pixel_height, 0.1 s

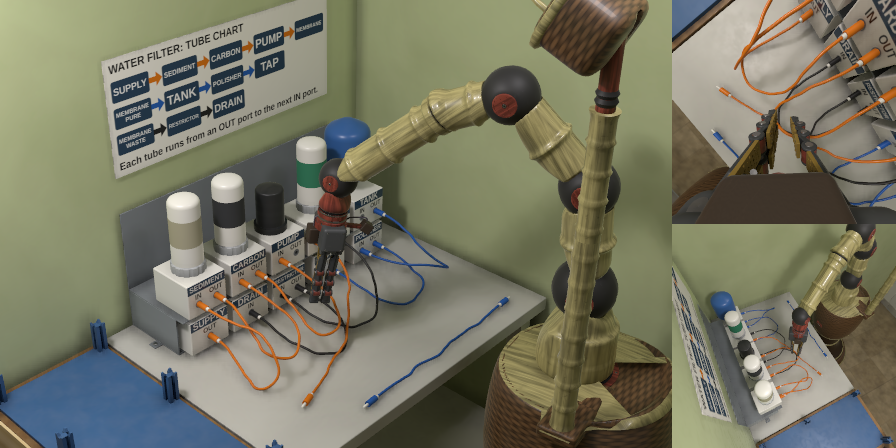R -38 1251 1869, -16 99 -3, -24 -1 97, 20. Camera 1418, 0 50 87, 100 0 0

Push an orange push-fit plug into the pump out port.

R313313151498466501500
